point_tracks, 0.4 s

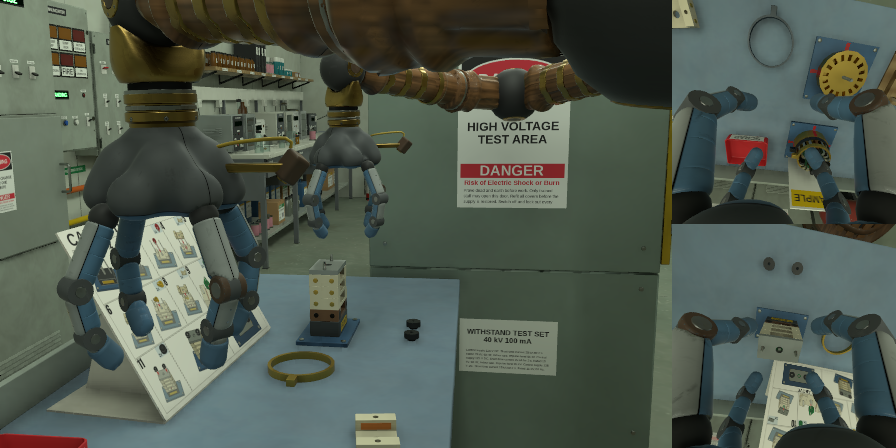R 19 1 1308, 3 99 17, -72 13 -68, 101, tips 0 -60 179, 60 0 179, 0 61 178, -60 0 179. L -142 95 623, 2 99 17, 68 11 -72, 99, tips 0 59 179, 60 0 179, 0 -59 179, -59 0 179. Camera 1274, -2 -99 -17
0: (343.8, 158.5, 1.288)
1: (367.9, 219.2, 1.349)
2: (321.3, 227.9, 1.267)
3: (0.000, -0.060, 0.179)
4: (0.060, 0.000, 0.179)
5: (0.000, 0.061, 0.178)
6: (-0.060, 0.000, 0.179)
10: (165.6, 195.3, 0.603)
11: (211.2, 346.1, 0.580)
12: (141.1, 316.4, 0.666)
13: (0.000, 0.059, 0.179)
14: (0.060, 0.000, 0.179)
15: (0.000, -0.059, 0.179)
16: (-0.059, 0.000, 0.179)

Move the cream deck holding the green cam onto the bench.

0: (325.4, 183.1, 1.307)
1: (352.8, 242.8, 1.360)
2: (299.0, 250.9, 1.293)
5: (0.000, 0.060, 0.178)
10: (166.0, 194.9, 0.603)
11: (211.7, 345.9, 0.580)
12: (141.3, 316.0, 0.667)
15: (0.000, -0.060, 0.179)
16: (-0.060, 0.000, 0.179)
